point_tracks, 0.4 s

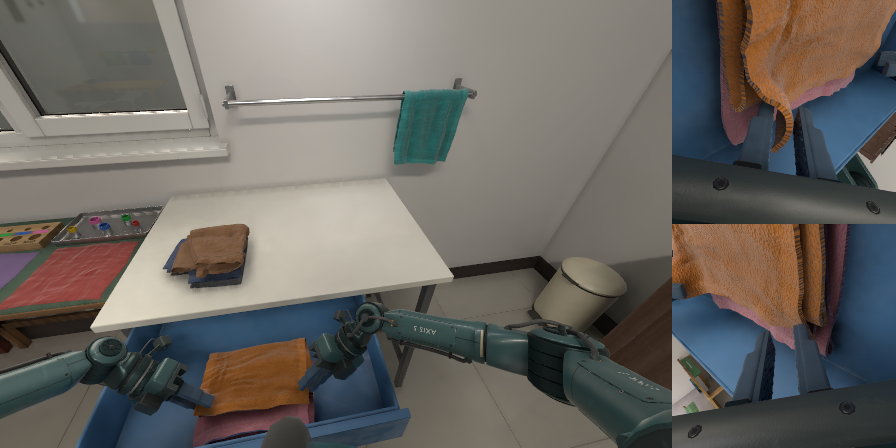R -59 348 577, -65 74 15, 66 47 58, 18. L -275 371 550, 73 60 33, 68 -61 -40, 18. Base. Camera 1337, 0 -80 -60
0: (344.0, 345.6, 0.560)
1: (301.3, 381.7, 0.566)
2: (313.9, 383.8, 0.588)
10: (146.7, 378.5, 0.510)
11: (207.0, 398.8, 0.542)
12: (198.0, 405.2, 0.557)
base: (0.000, 0.000, 0.000)

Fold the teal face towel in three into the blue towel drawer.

0: (345.3, 347.5, 0.557)
1: (302.2, 383.9, 0.563)
2: (314.8, 385.9, 0.585)
10: (145.0, 380.5, 0.507)
11: (205.8, 400.9, 0.539)
12: (196.7, 407.2, 0.554)
